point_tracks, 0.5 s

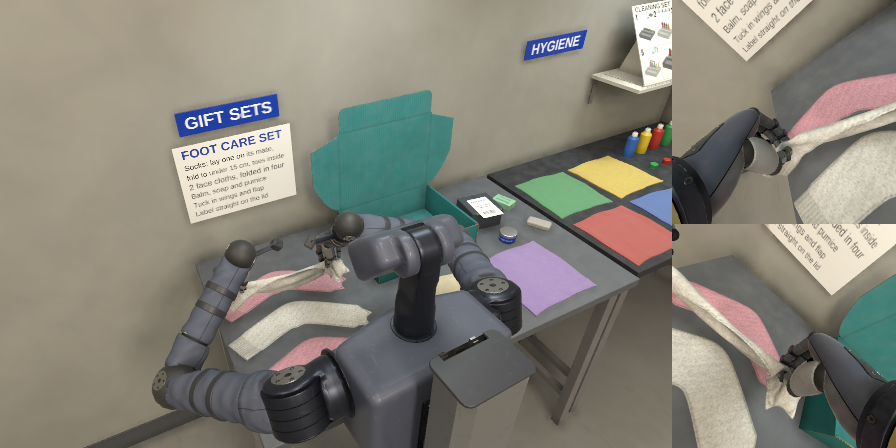R -26 117 1366, 4 81 58, -50 -49 72, 0, tips 14 48 121, 21 59 126, 2 56 125, -12 50 122, -28 52 109. L -259 178 1298, 3 82 57, 54 47 -70, 1, tips 17 -45 121, 21 -61 124, 4 -60 124, -13 -58 122, -28 -60 109. Base. Camera 1809, -3 -81 -58
0: (323.8, 229.9, 1.296)
1: (327.7, 265.6, 1.359)
2: (324.4, 261.8, 1.373)
3: (0.014, 0.048, 0.121)
4: (0.021, 0.059, 0.126)
5: (0.002, 0.056, 0.125)
6: (-0.012, 0.050, 0.122)
7: (-0.028, 0.052, 0.109)
10: (233.0, 253.9, 1.229)
11: (241.5, 290.5, 1.291)
12: (238.3, 286.1, 1.305)
13: (0.017, -0.045, 0.121)
14: (0.021, -0.061, 0.124)
15: (0.004, -0.060, 0.124)
16: (-0.013, -0.058, 0.122)
17: (-0.028, -0.060, 0.109)
base: (0.000, 0.000, 0.000)

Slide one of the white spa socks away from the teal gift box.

0: (329.7, 241.3, 1.275)
1: (333.5, 277.1, 1.337)
2: (330.0, 273.1, 1.352)
3: (0.020, 0.077, 0.102)
4: (0.020, 0.033, 0.115)
5: (0.005, 0.045, 0.120)
7: (-0.027, 0.052, 0.109)
10: (237.7, 266.5, 1.210)
11: (246.1, 303.0, 1.271)
12: (243.0, 298.7, 1.285)
13: (0.017, -0.053, 0.117)
14: (0.021, -0.055, 0.122)
15: (0.004, -0.057, 0.123)
